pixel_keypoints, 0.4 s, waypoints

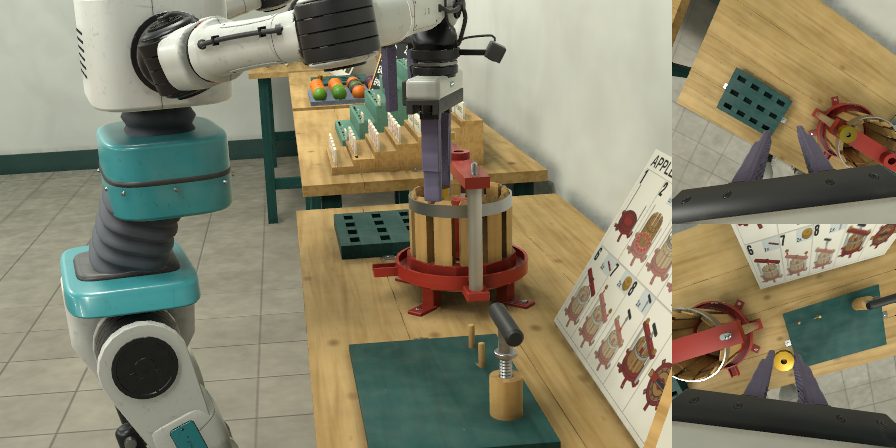R 147 -50 1399, 5 96 26, -37 26 -89, 34. L 126 -221 1816, 5 96 26, 68 16 -71, 48. Base. Camera 554, -5 -96 -26

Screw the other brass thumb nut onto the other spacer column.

R618267522618388511623391532 L593233457613333467576334449 B500500500
